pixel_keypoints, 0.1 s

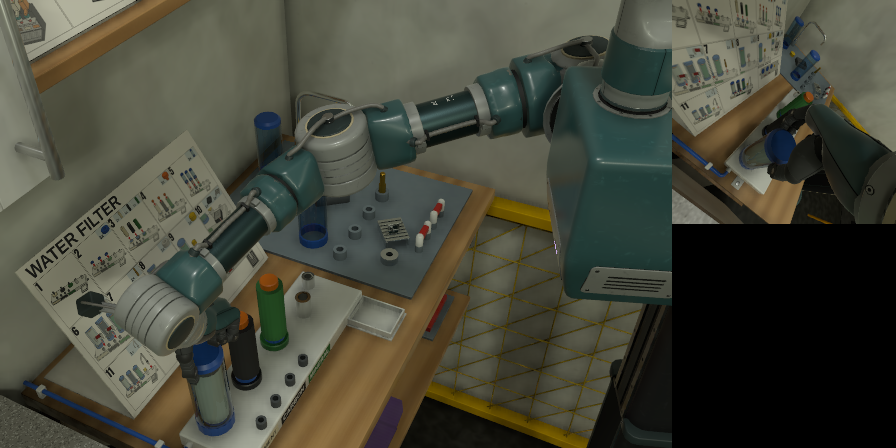R -186 185 1002, 1 77 64, 25 -62 75, 56, tips 15 11 124, 24 82 125, 6 81 125, -10 43 56, -22 42 51. Base. Camera 962, -2 -77 -64

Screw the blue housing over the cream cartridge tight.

R355604500363731495372659505t500493500i500506500m500507500r500499502l501499500
